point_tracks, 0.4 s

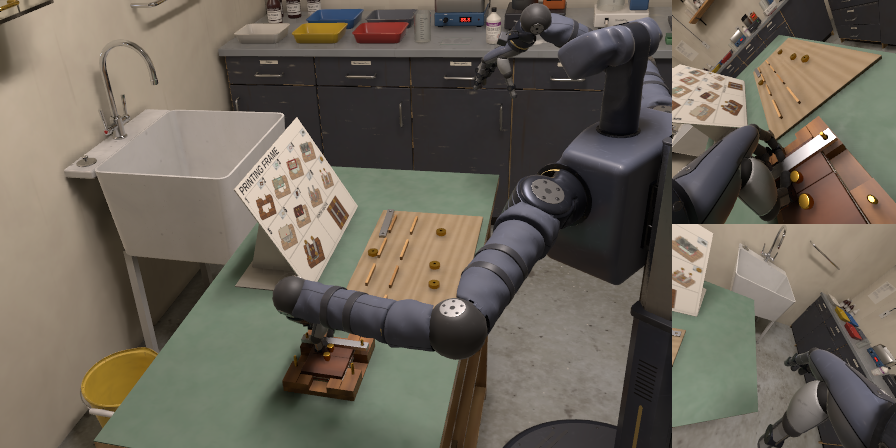R 419 -354 1907, 8 86 49, -65 -33 68, 96, tips 15 -12 123, 21 106 124, 4 106 125, -13 107 122, -28 104 102. L -20 244 1470, 6 85 52, -29 51 -81, 6, tips 18 -32 106, 19 -60 108, 6 -45 63, -10 -43 56, -22 -41 51. Base. Camera 966, -8 -86 -50
0: (495.4, 43.5, 1.847)
1: (512.3, 93.0, 1.867)
2: (476.9, 84.1, 1.946)
3: (0.015, -0.012, 0.123)
4: (0.021, 0.106, 0.124)
5: (0.004, 0.106, 0.125)
6: (-0.013, 0.107, 0.122)
7: (-0.028, 0.104, 0.102)
10: (320.8, 295.5, 1.408)
11: (323.1, 347.0, 1.460)
12: (326.9, 338.9, 1.481)
13: (0.018, -0.032, 0.106)
14: (0.019, -0.060, 0.108)
15: (0.006, -0.045, 0.063)
16: (-0.010, -0.043, 0.056)
17: (-0.022, -0.041, 0.051)
base: (0.000, 0.000, 0.000)

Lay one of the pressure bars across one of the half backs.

10: (320.8, 295.5, 1.408)
11: (322.6, 347.9, 1.457)
12: (327.3, 337.8, 1.483)
13: (0.018, -0.027, 0.107)
14: (0.019, -0.065, 0.108)
16: (-0.010, -0.044, 0.056)
17: (-0.021, -0.041, 0.052)
